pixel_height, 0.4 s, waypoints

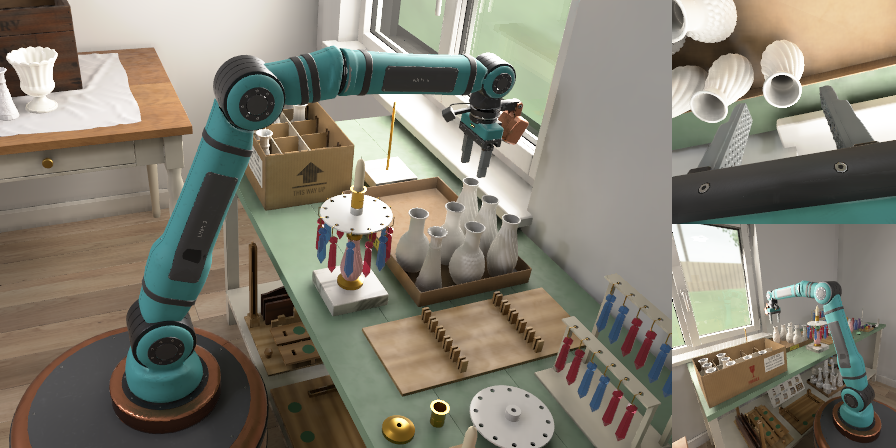R 375 762 1443, 0 100 0, -36 -1 93, 64. Base. Camera 962, 3 55 83, 100 -6 0

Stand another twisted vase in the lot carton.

R470183147500500499500 B500500500
